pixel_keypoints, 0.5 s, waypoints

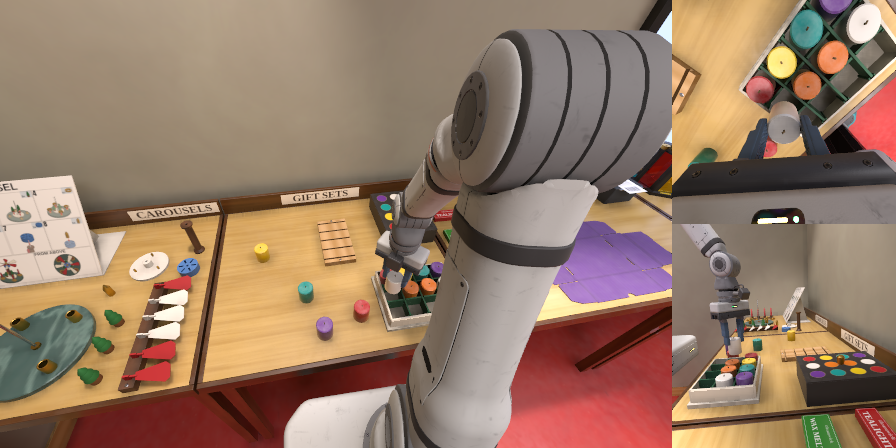R 151 135 710, 0 73 69, 81 40 -42, 41. Base. Camera 705, 0 -72 -69

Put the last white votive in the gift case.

R566535512549574508568589512 B500500500
